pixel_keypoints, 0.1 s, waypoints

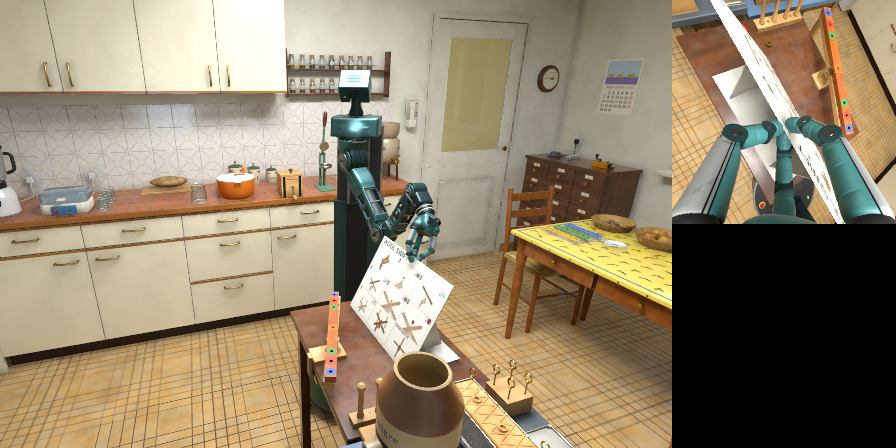R 259 116 1323, -34 92 -18, -82 -19 54, 1, tips 0 -8 150, 9 5 153, -7 4 152. Base. Camera 1599, 0 -94 -34

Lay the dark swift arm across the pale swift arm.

R593500505584550507581549503t500508495i481491489m516491489 B500500500
